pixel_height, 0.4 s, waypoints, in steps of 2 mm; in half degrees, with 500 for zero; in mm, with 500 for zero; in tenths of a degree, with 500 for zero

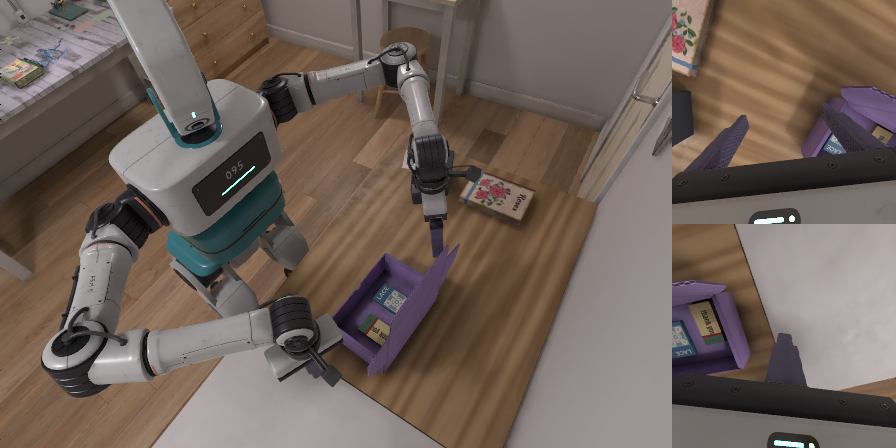R -123 825 238, 0 100 0, -86 0 -52, 0. L 161 826 563, 13 99 -6, -4 -5 -100, 119. Base. Camera 1728, -8 81 59, 100 10 0

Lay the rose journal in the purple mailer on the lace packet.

R315369452500499500500 L451209451500467504509 B500500500
